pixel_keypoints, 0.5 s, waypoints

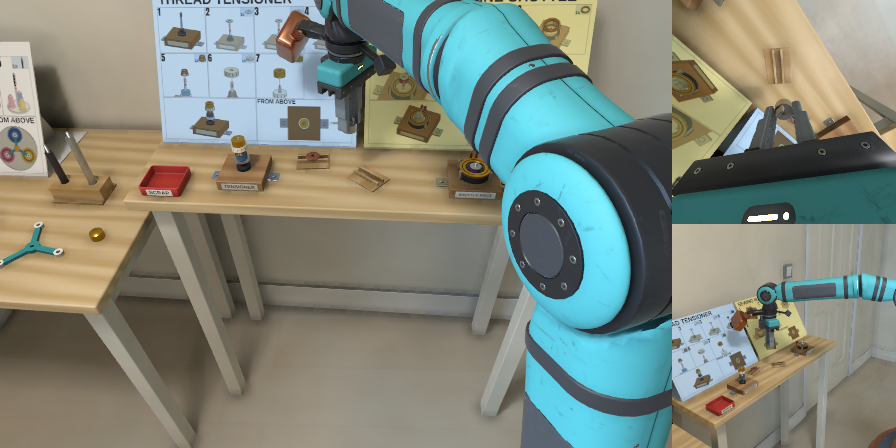R 24 -186 850, 4 72 70, -58 59 -57, 24. Camera 580, -5 -71 -70

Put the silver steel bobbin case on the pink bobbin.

R595254467595352456583353486
